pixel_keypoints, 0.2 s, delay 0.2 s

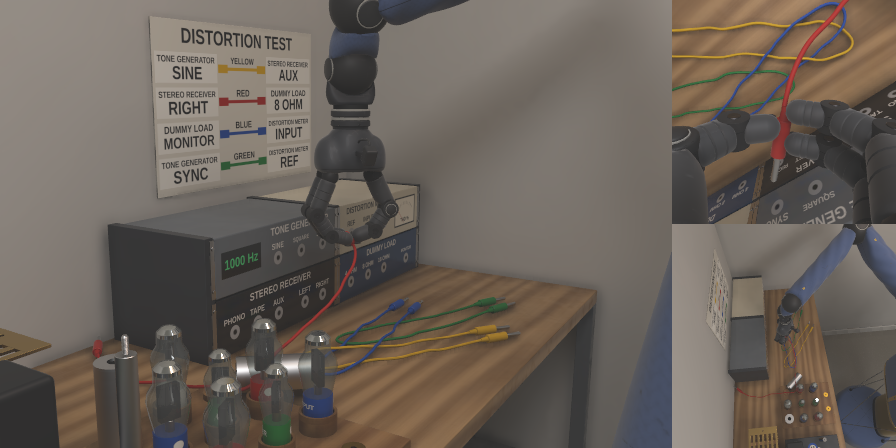R 22 27 1099, 0 98 19, -96 5 -29, 4, tips 0 -15 159, 15 11 160, -15 12 160. Base. Camera 403, 0 -98 -19

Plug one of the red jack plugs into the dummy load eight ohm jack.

R544438571547543571539544569t500510494i500492496m500491496
